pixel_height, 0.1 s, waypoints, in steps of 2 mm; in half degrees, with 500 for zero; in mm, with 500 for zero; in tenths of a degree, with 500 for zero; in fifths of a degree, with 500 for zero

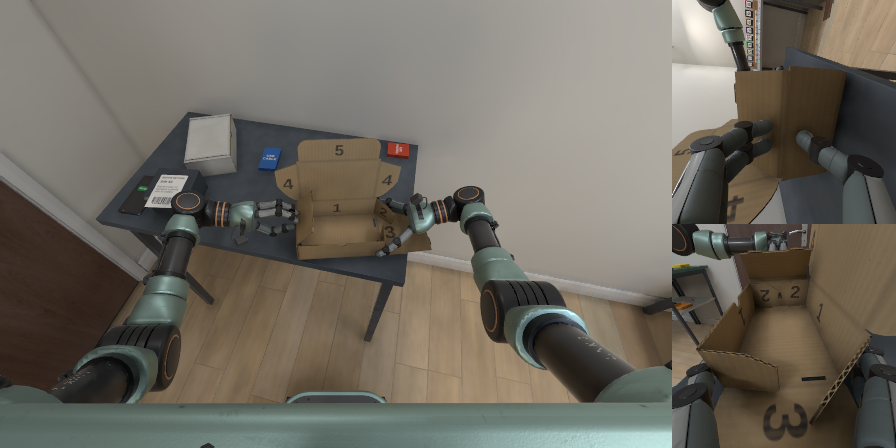R 106 635 431, -94 34 -5, -5 0 100, 126, tips 0 -80 143, 12 79 144, -12 76 146. L -107 589 417, 96 28 7, -28 96 -2, 26, tips 0 22 142, 12 -20 144, -12 -21 144. Base. Head 0 55. Camera 1444, 0 82 57, 100 0 0

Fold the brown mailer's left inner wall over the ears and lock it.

R374226405500498500499t500503501i500495502m500498501 L297219426497500529540t500522504i500482503m500480503 B500500500 E504500
